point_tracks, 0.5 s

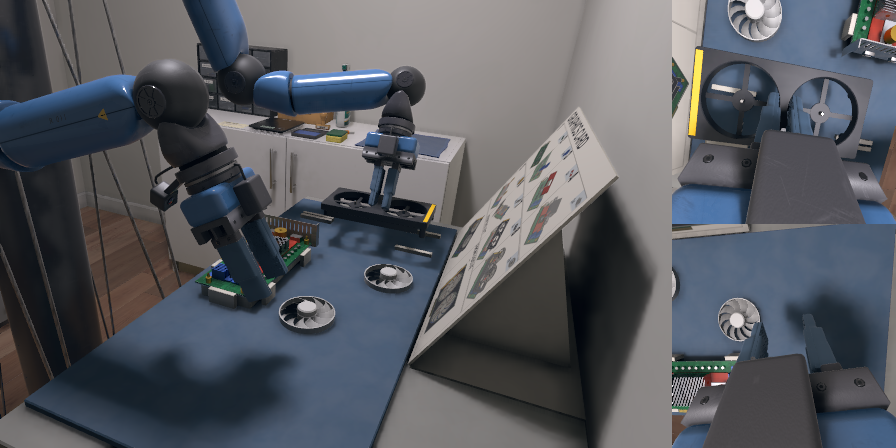R -83 63 548, 40 88 26, -25 38 -89, 43. L 82 -42 868, -22 97 -7, -93 -19 30, 14. Base. Camera 1253, 6 -91 -41
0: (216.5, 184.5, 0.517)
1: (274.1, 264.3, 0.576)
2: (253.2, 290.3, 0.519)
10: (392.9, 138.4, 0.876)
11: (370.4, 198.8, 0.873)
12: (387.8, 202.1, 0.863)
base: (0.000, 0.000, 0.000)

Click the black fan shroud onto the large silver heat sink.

0: (216.1, 184.4, 0.516)
1: (273.8, 264.2, 0.576)
2: (252.8, 290.2, 0.519)
10: (359.2, 121.2, 0.833)
11: (349.8, 187.2, 0.821)
12: (361.2, 187.9, 0.821)
